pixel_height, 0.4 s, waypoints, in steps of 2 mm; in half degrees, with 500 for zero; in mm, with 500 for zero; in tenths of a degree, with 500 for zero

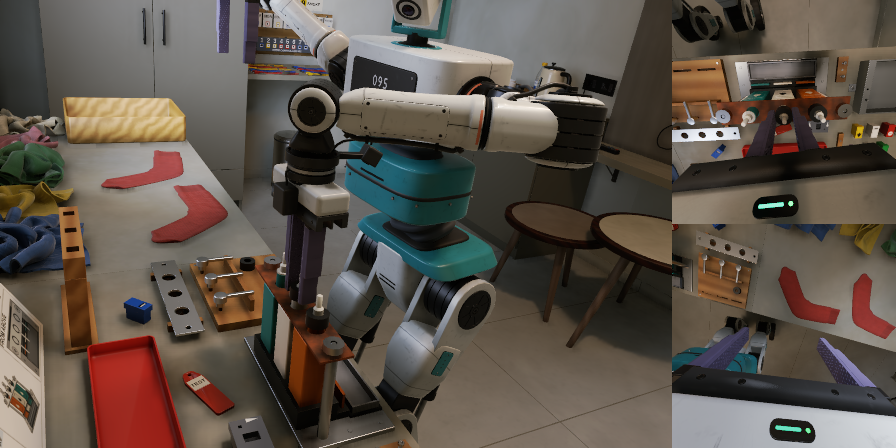R -200 168 1260, 0 100 0, -54 0 84, 128. L -8 405 694, 0 100 0, 52 0 -86, 30. Base. Camera 1362, 4 40 92, 99 -10 0

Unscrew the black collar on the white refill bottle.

R234051597 L299286478501395501471 B500500500
